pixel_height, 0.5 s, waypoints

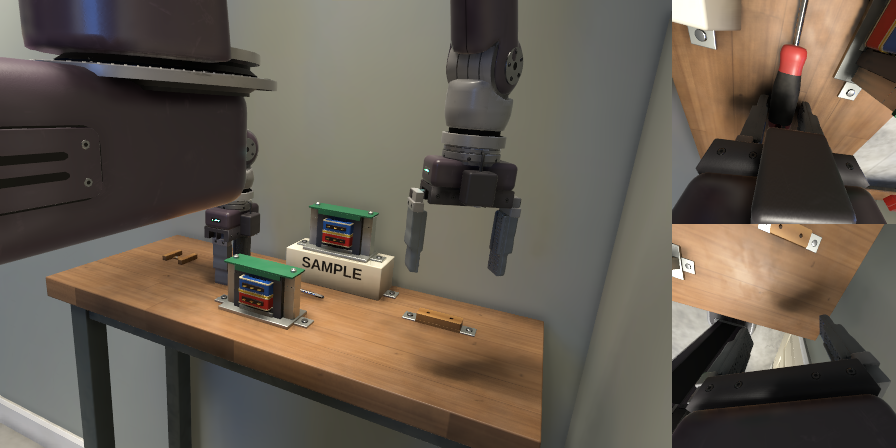R 156 177 510, 0 100 -1, 100 0 7, 94. L -165 310 752, 0 100 -1, -37 -1 -93, 44. Base. Camera 323, 2 27 96, 100 -7 0

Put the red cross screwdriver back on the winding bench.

R454260146500500500500 L232248058500500500500 B500500500
